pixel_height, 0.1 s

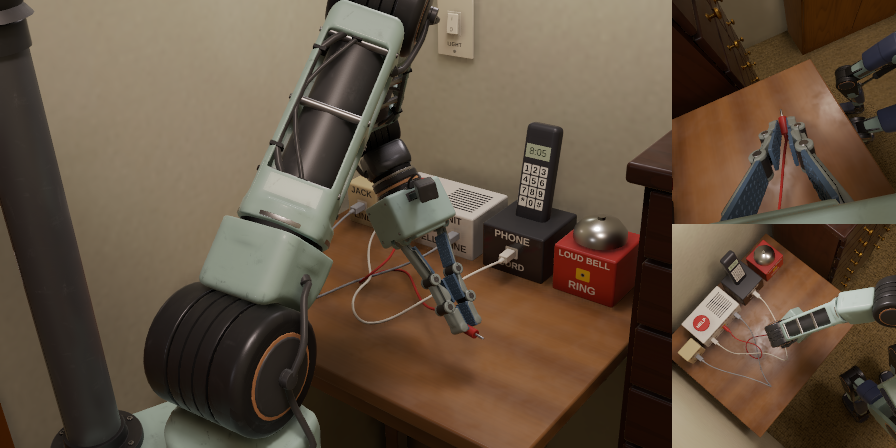R 120 624 931, 38 79 -48, -78 0 -62, 11. Camera 707, -3 46 89, 100 7 0

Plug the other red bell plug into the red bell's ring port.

R468305093500481500489
